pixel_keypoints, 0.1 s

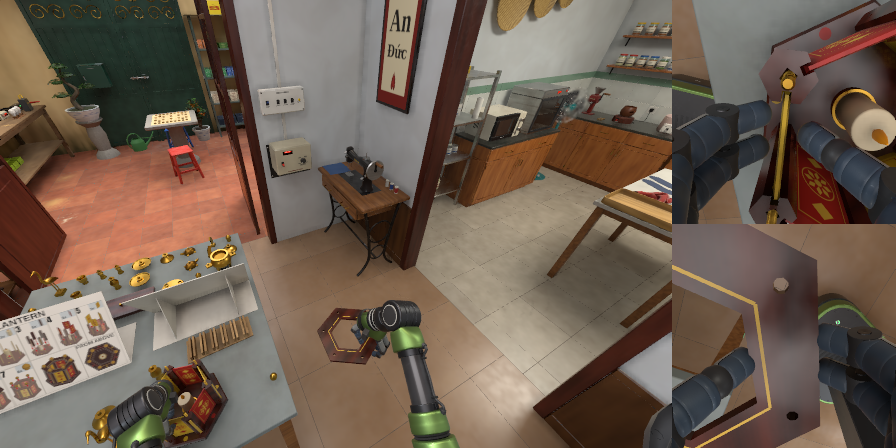R 102 378 815, 0 79 62, 82 35 -45, 34, tips 0 -25 145, 12 26 146, -12 25 146. L -473 556 740, -11 84 53, -25 -54 80, 16, tips 0 17 145, 12 -16 147, -12 -16 147. Base. Head -6 38. Camera 1841, 0 -79 -61

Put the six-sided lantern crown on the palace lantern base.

R535647499526674496537684504t500522492i500479493m500480493 L319756480332774487328801477t500499500i500500500m500500500 B500500500
